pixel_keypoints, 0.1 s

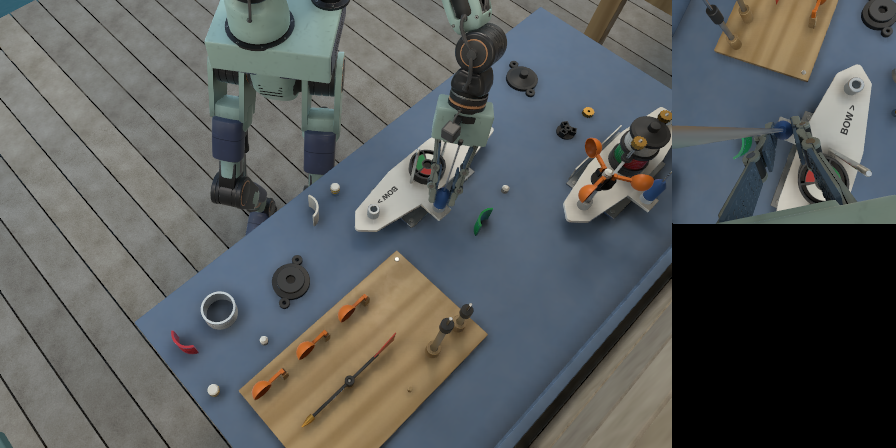R 204 -61 1052, -10 78 61, -98 -19 9, 23. Base. Camera 1004, 0 -47 -88

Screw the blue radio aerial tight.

R632377496613459498598446503 B500500500
